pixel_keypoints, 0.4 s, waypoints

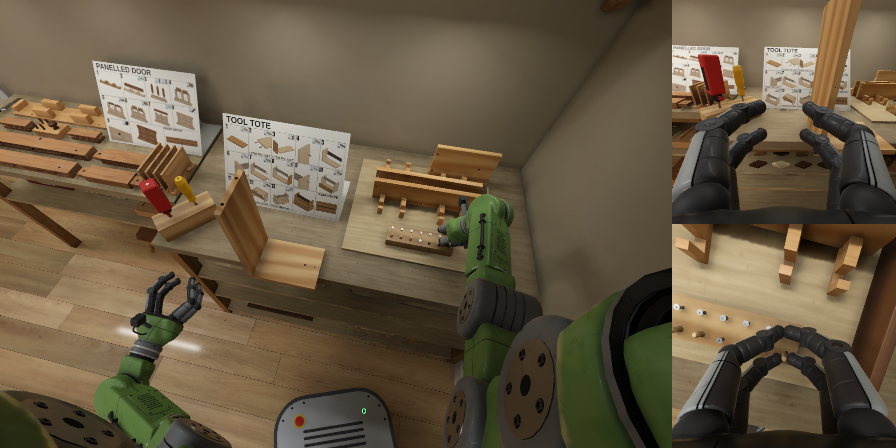R 351 45 946, -1 27 96, 100 -3 2, 0, tips 19 -6 146, 18 7 146, -18 10 146, -18 -10 146. L -384 149 771, 22 -80 56, 97 18 -13, 40, tips 19 28 146, 18 -28 147, -18 -28 146, -18 28 147. Base. Camera 1663, 0 -56 -83

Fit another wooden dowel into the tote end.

R627498468606514472615514472t500502499i500497498m500495498r500505498 L322657500360591499336583500t500501501i500500500m500500500r500500500 B500500500
